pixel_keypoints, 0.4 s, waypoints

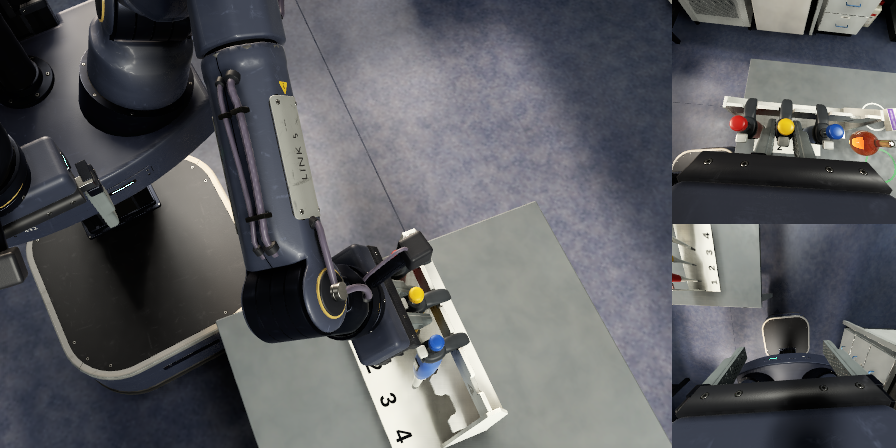R -270 17 671, 0 39 92, -87 44 -19, 110. L 85 92 788, 54 13 83, 37 85 -37, 23. Camera 1003, 0 -40 -92

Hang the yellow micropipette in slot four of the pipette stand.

R157439500277479500148572500 L516609473579638478567597474
